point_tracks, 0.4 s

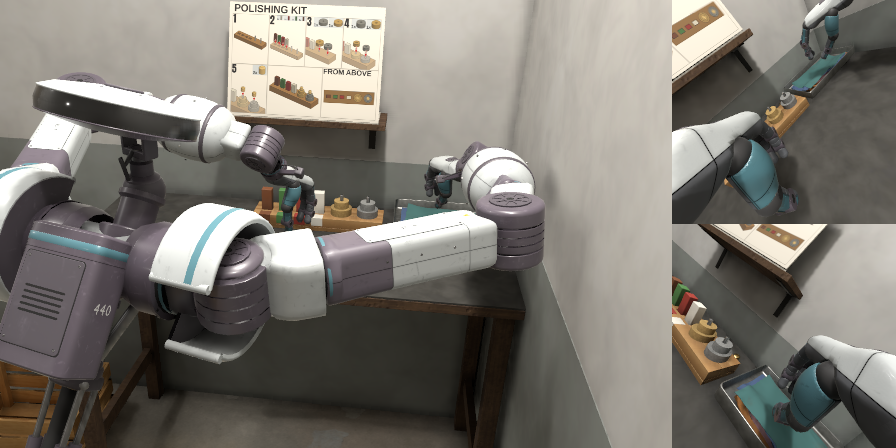R 274 -76 1729, -9 68 73, -26 -72 64, 25, tips 21 35 153, 30 80 155, 5 81 154. L -98 -6 1603, -3 90 43, -48 36 -80, 54, tips 21 -21 153, 30 -95 155, 6 -95 154. Base. Camera 1582, 3 -90 -43
0: (444.7, 162.8, 1.641)
1: (438.1, 201.2, 1.715)
2: (432.1, 189.8, 1.743)
3: (0.021, 0.035, 0.153)
4: (0.030, 0.080, 0.155)
5: (0.005, 0.081, 0.154)
10: (296.5, 176.3, 1.552)
11: (288.5, 225.8, 1.574)
12: (304.0, 215.3, 1.633)
13: (0.021, -0.021, 0.153)
14: (0.030, -0.095, 0.155)
15: (0.006, -0.095, 0.154)
base: (0.000, 0.000, 0.000)

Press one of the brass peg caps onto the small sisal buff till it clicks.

0: (444.6, 162.7, 1.641)
1: (438.0, 201.1, 1.715)
2: (432.0, 189.7, 1.743)
3: (0.021, 0.036, 0.153)
5: (0.006, 0.082, 0.154)
10: (285.2, 190.7, 1.519)
11: (276.5, 240.9, 1.541)
12: (293.3, 230.0, 1.599)
